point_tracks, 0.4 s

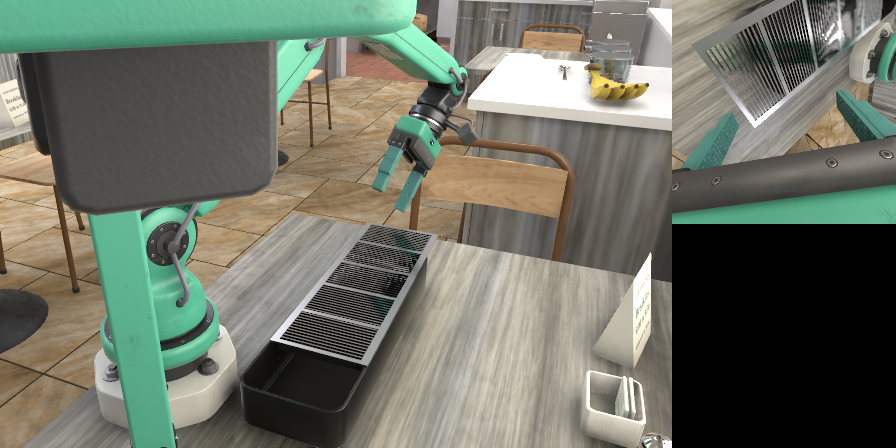R 94 -49 964, -44 90 -6, -39 -25 -89, 110. Camera 1251, 1 -90 -43
0: (421.5, 130.0, 0.971)
1: (401.9, 204.2, 1.022)
2: (378.5, 181.5, 0.906)

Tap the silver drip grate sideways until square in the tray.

0: (421.2, 141.4, 0.977)
1: (401.7, 214.5, 1.028)
2: (378.5, 193.3, 0.913)
